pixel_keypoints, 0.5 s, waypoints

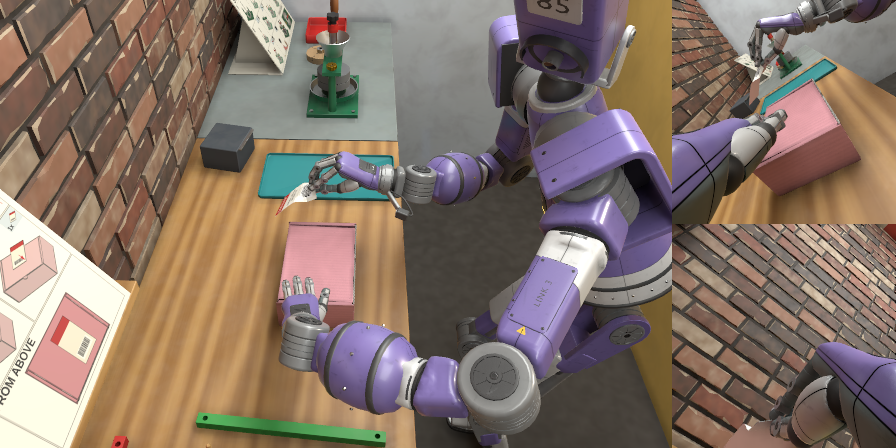R -44 -82 1227, -86 31 41, -51 -66 -55, 0, tips 15 39 124, 21 50 125, 4 53 125, -13 48 121. L -52 204 1071, -2 57 82, 14 81 -56, 29, tips 55 -104 74, 27 -143 96, 4 -153 102, -18 -145 97. Base. Camera 1752, -1 -73 -69

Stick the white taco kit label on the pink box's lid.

R544465448495501447489491447t503505498i499496498m500500500r500500500 L470616500473674501470642498m501500500r500500501 B499500500
